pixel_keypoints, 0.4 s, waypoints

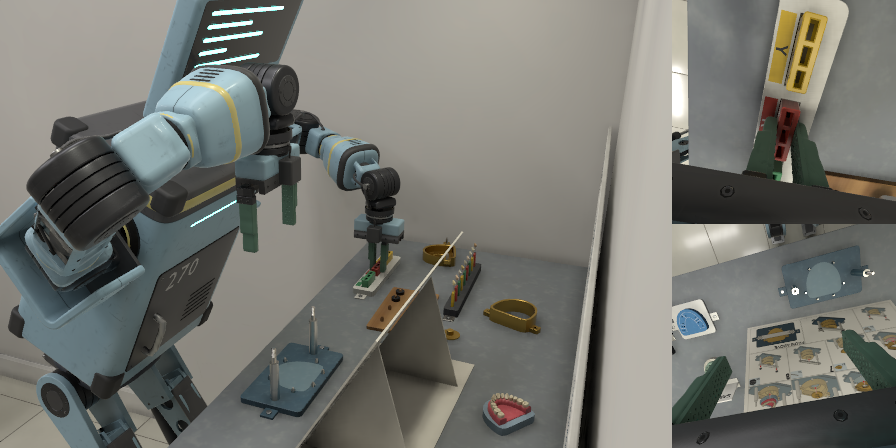R -97 8 1007, 0 94 35, 39 -32 86, 110. L 102 101 1636, 0 94 35, 92 14 -36, 15. Base. Camera 693, 0 -94 -35

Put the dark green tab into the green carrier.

R432390500 L542491499550562498532557501
